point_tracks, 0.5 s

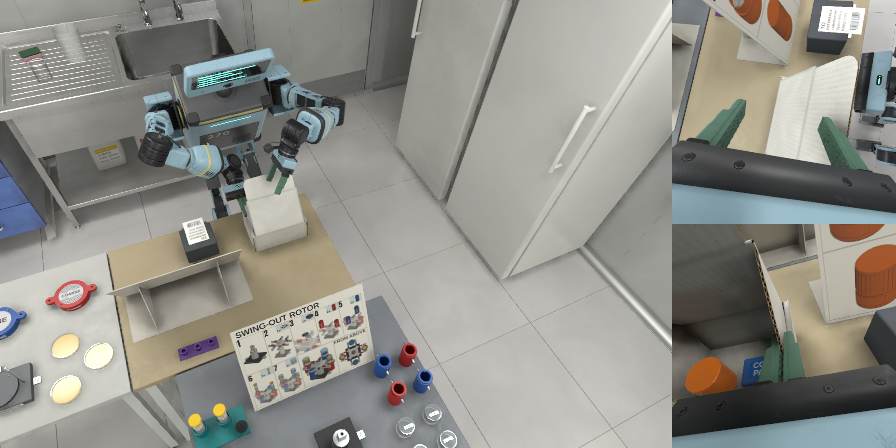R -344 -43 1765, 36 91 -20, -91 30 -29, 2. L -222 -141 1635, -41 83 38, -41 -54 74, 88. Base. Camera 1483, 5 -62 -78
0: (236.0, 184.1, 1.788)
1: (248.6, 211.1, 1.768)
2: (243.1, 212.7, 1.761)
10: (285.3, 153.7, 1.590)
11: (268.3, 176.4, 1.675)
12: (277.6, 190.9, 1.595)
base: (0.000, 0.000, 0.000)

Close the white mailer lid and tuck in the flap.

0: (235.9, 184.2, 1.788)
1: (248.4, 211.3, 1.768)
2: (243.4, 212.8, 1.762)
10: (284.3, 153.5, 1.600)
11: (267.5, 176.1, 1.685)
12: (276.7, 190.4, 1.605)
